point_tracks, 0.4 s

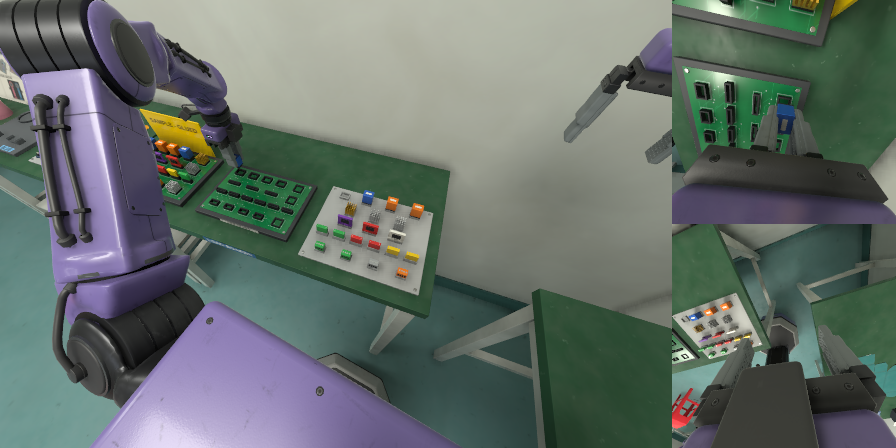R 405 -121 356, 0 58 82, 89 38 -26, 94. L -296 -190 718, 0 58 82, 35 -76 54, 21. Camera 541, 0 -58 -82
0: (719.5, 42.4, 0.258)
1: (568.8, 129.1, 0.371)
2: (662.3, 151.5, 0.341)
10: (218.4, 120.5, 0.620)
11: (238.1, 153.9, 0.729)
12: (230.1, 162.5, 0.707)

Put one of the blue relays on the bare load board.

0: (720.0, 42.7, 0.258)
1: (569.1, 129.3, 0.371)
2: (662.6, 151.7, 0.340)
10: (219.7, 123.8, 0.626)
11: (237.2, 158.5, 0.730)
12: (233.3, 162.8, 0.719)
